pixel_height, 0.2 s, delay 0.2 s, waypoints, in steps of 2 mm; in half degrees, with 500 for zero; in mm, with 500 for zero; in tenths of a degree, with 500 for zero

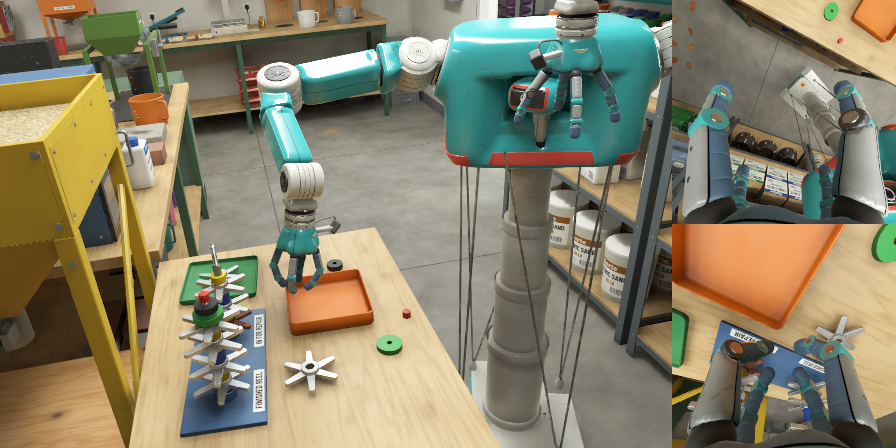R -129 616 957, -16 98 -11, -14 -13 -98, 34, tips 0 -23 123, 23 0 123, 0 24 123, -24 0 123. L 350 292 893, 0 100 0, -98 0 17, 126, tips 0 73 123, 73 0 123, 0 -73 123, -73 0 123. Base. Camera 1597, -4 46 89, 100 8 0

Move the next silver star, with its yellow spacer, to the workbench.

R253260511498500502499t500500500i500500500m500500500r500500500 L565116652 B501500500
